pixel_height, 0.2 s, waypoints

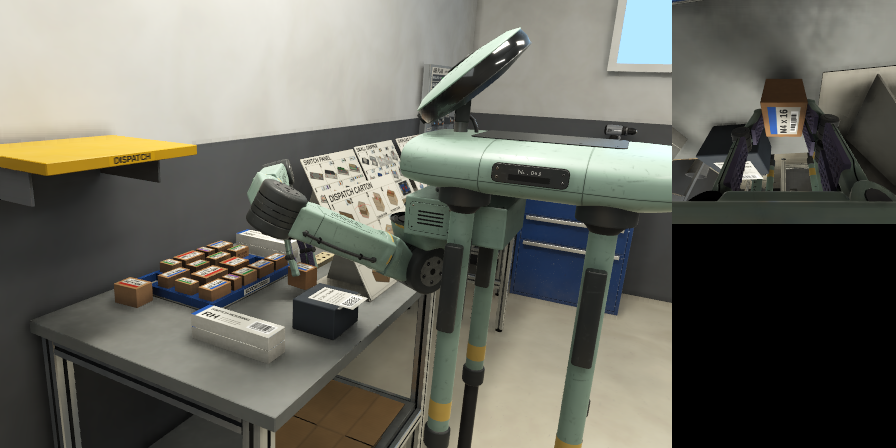R -71 471 1310, 28 94 -19, 58 0 82, 47. Base. Camera 553, 1 26 97, 100 -4 0

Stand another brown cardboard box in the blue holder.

R294251118499503500491 B500500500
